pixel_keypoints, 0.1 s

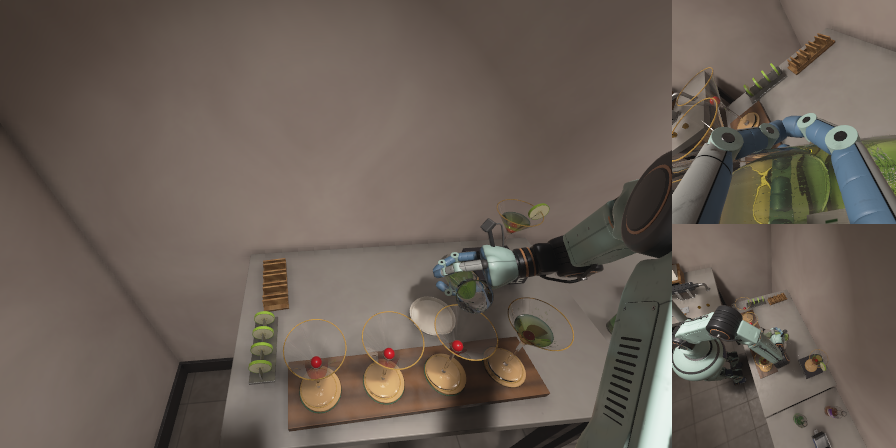R 229 111 674, -92 20 33, 38 32 87, 7, tips 0 -3 144, 7 2 145, -20 13 144. Base. Camera 751, 0 -75 -66

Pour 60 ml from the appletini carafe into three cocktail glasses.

R659565503599575498601577518t504522484i468476463m516491494
